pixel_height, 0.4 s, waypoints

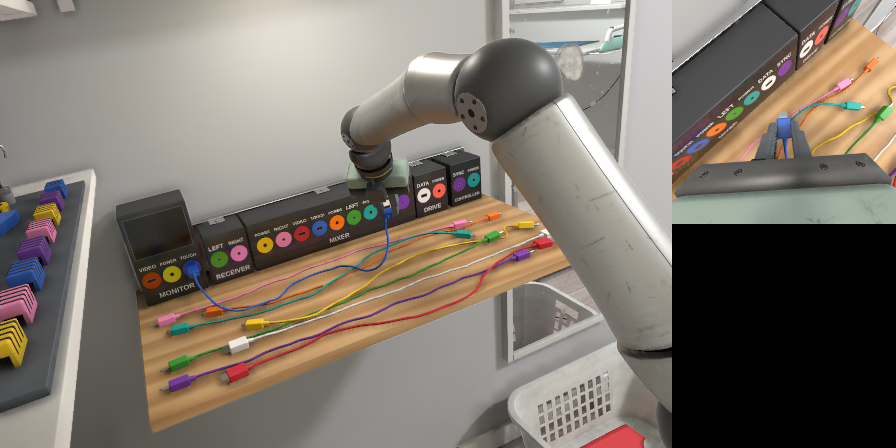R 45 395 938, 13 87 48, 96 1 -27, 19. Base. Camera 482, -6 40 91, 99 15 0

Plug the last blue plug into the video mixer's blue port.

R346224085500448500482 B500500500
